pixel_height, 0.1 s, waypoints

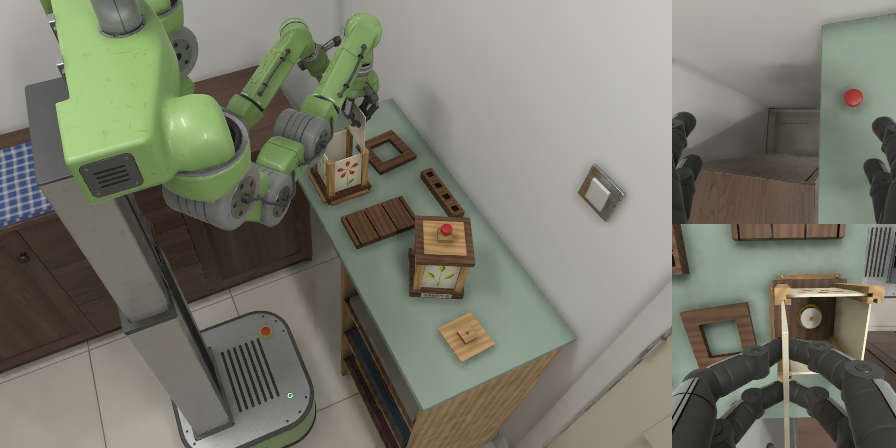R 50 960 1073, -1 100 -1, -91 -1 -41, 0, tips 18 -5 145, 18 7 146, -18 6 145, -18 -5 145. L -29 1026 1343, 32 82 47, 42 32 -85, 126, tips 18 74 147, 18 -74 147, -18 -74 147, -18 74 147. Base. Camera 1188, -1 80 60, 100 1 0

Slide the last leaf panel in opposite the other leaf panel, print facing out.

R357117226501501499500t500535473i500452455m500453456r500546458 L328073162501500500500 B500499500
